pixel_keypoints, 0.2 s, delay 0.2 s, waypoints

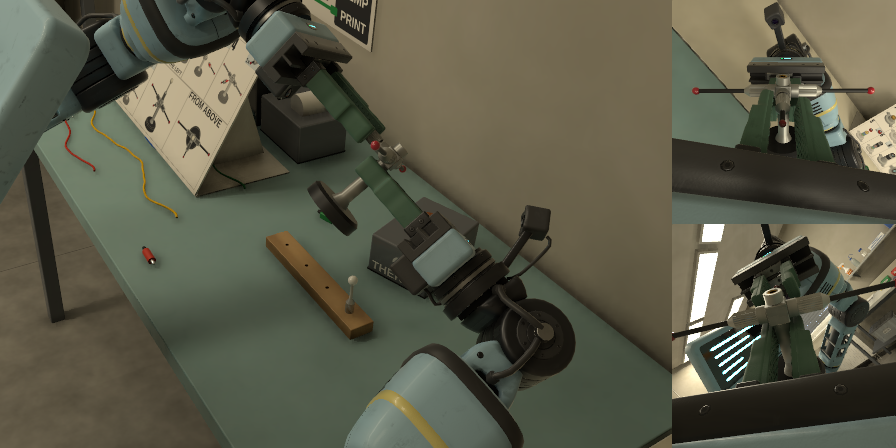R 35 -47 737, -63 -75 20, 23 7 97, 12. L 27 -92 739, 63 76 -16, -37 12 -92, 21. Base. Camera 779, 8 -81 -58

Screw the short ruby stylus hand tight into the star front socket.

R620569499535422507538426491 L450215500535337506520368496 B499500500
